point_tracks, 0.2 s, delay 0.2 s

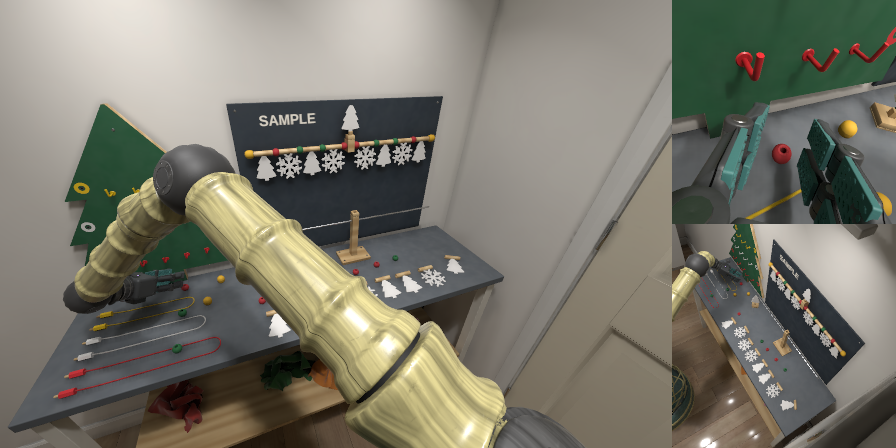R -532 177 842, 24 4 97, 96 14 -24, 40. Base. Head -41 31. Camera 651, 0 -86 -51
0: (134.1, 284.6, 0.726)
1: (163.3, 275.8, 0.849)
2: (178.2, 279.3, 0.835)
base: (0.000, 0.000, 0.000)
head: (-0.713, 0.534)

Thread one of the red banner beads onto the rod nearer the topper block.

0: (137.2, 284.8, 0.733)
1: (165.7, 276.1, 0.856)
2: (180.5, 279.6, 0.842)
head: (-0.711, 0.534)
